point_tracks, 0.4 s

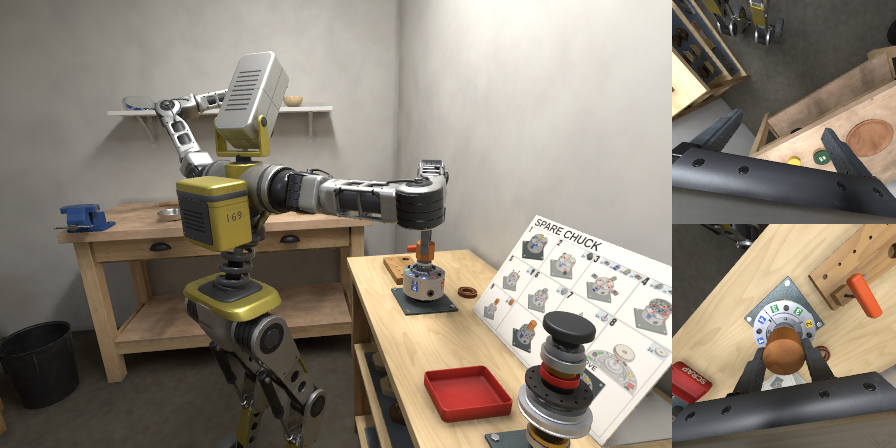R 250 63 969, 1 96 28, 36 -27 89, 48. L -317 -291 1359, 3 96 28, -78 -16 60, 110. Base. Camera 509, -3 -96 -28
0: (427.6, 203.6, 0.936)
1: (423.0, 249.7, 0.939)
2: (426.1, 241.8, 1.000)
10: (250.9, 116.4, 1.325)
11: (243.5, 148.1, 1.398)
12: (264.8, 149.0, 1.320)
base: (0.000, 0.000, 0.000)

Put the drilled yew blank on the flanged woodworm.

0: (427.3, 203.7, 0.934)
1: (415.2, 246.7, 0.963)
2: (434.1, 244.4, 0.977)
10: (251.0, 116.5, 1.325)
11: (243.5, 148.2, 1.398)
12: (264.9, 149.1, 1.320)
